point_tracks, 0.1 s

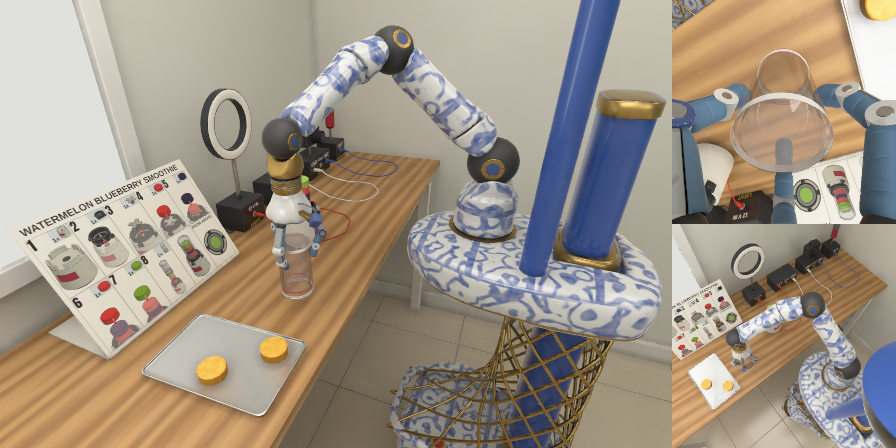R -91 63 830, 3 88 48, -98 11 -14, 63, tips 0 -41 146, 34 19 146, -33 19 146. Base. Camera 585, -3 -88 -47
0: (287.5, 202.1, 0.772)
1: (311.7, 250.2, 0.836)
2: (273.0, 254.9, 0.824)
3: (0.000, -0.041, 0.146)
4: (0.034, 0.019, 0.146)
5: (-0.033, 0.019, 0.146)
base: (0.000, 0.000, 0.000)

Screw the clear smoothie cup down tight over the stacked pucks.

0: (286.1, 177.7, 0.762)
1: (307.1, 228.2, 0.826)
2: (275.2, 232.8, 0.813)
3: (0.000, -0.010, 0.135)
4: (-0.007, -0.004, 0.124)
5: (0.007, -0.004, 0.123)
